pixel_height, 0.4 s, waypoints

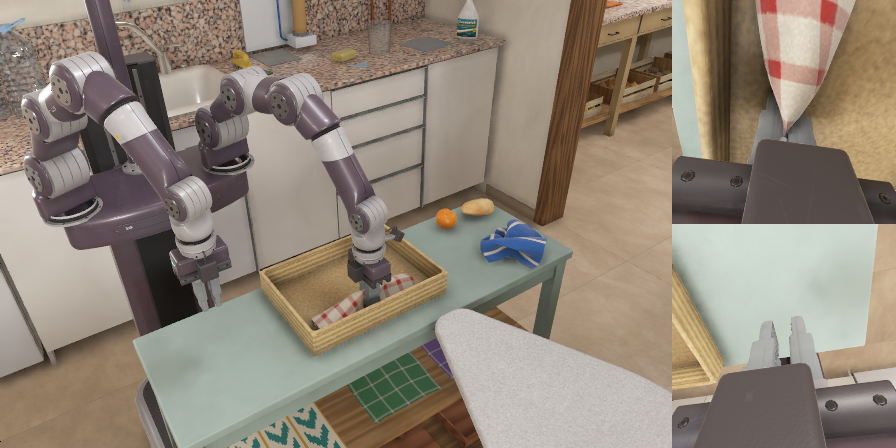R -275 688 809, -1 100 0, -85 0 -52, 15. L 34 819 943, 0 100 1, -53 0 85, 8. Base. Camera 844, -3 55 84, 100 5 0

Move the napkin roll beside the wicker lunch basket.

R209299156 L369299025501501501523 B500500500
